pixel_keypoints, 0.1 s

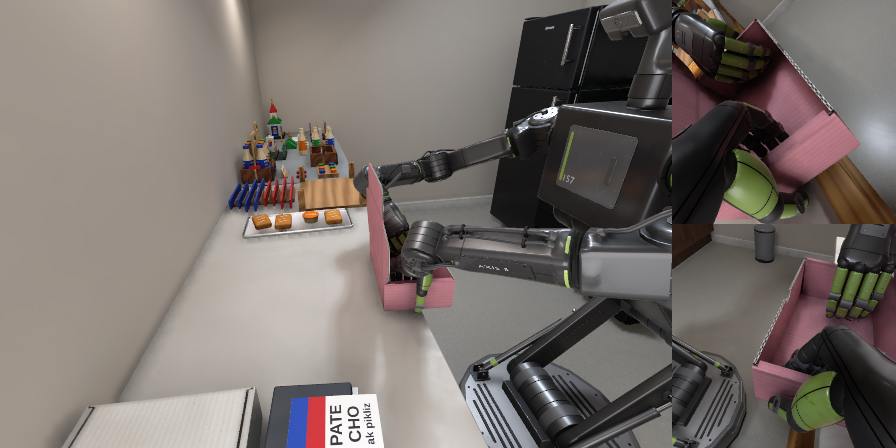R 211 60 869, 55 74 38, 2 44 -90, 4, tips 13 34 124, 19 52 125, 4 53 125, -12 54 120, -28 54 109. L 172 159 693, 4 89 46, -4 46 -89, 52, tips 15 -13 124, 21 -82 126, 4 -78 125, -13 -81 121, -28 -83 109. Base. Camera 1312, -5 -90 -44

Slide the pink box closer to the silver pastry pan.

R553488507575532500577537509t508536482i501484492m501488494r500499500l501499500 L582546510582631507576602500t500501500i500505500m501498501r500500500l500500500 B500500500
